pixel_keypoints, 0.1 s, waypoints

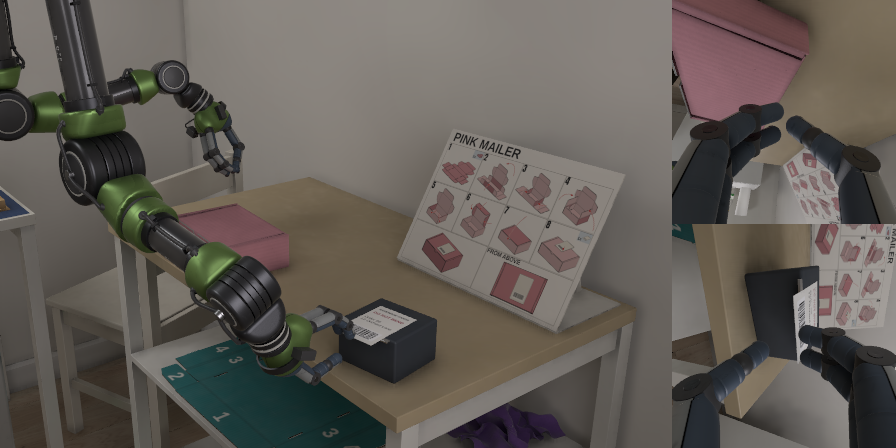R 2 184 1247, 63 12 77, 26 -96 -7, 26, tips 0 -22 145, 12 21 147, -12 21 147. L -232 -126 1823, 37 93 -2, 65 -24 72, 3, tips 0 11 145, 12 -9 146, -12 -9 147. Base. Camera 1481, 0 -94 -35

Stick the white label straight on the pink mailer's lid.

R465664520513684519519647519t500500500i500500500m500500500 L375340501400412502390416499t500500500i500500500m500499500 B500500500
